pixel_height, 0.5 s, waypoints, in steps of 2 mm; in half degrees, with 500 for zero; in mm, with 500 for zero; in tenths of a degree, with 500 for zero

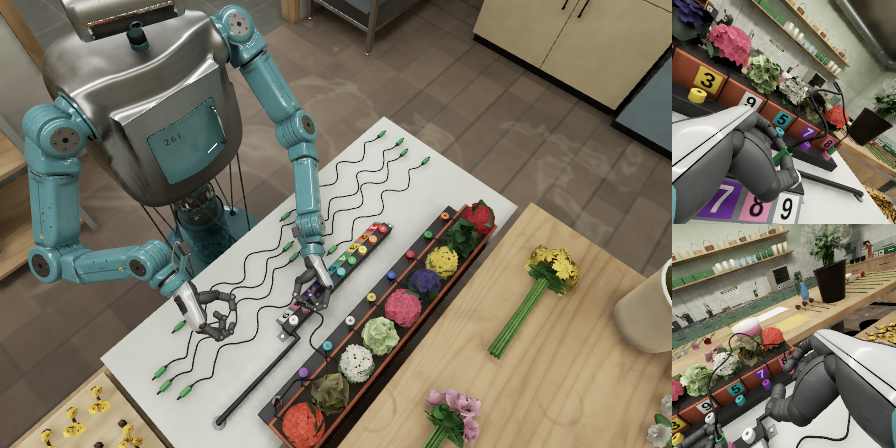R -166 917 284, 87 50 5, 5 0 -100, 12, tips 18 28 106, 18 65 107, 7 44 74. L -27 1026 343, -51 22 -83, -85 -3 52, 1, tips 18 -35 105, 19 -58 107, 6 -44 63. Base. Camera 1945, 5 87 50, 100 -5 0

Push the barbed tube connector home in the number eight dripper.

R236316514500500500501t500500500i500500500m500500500 L304306453501500500499t502487492i503514492m500500500 B500500500
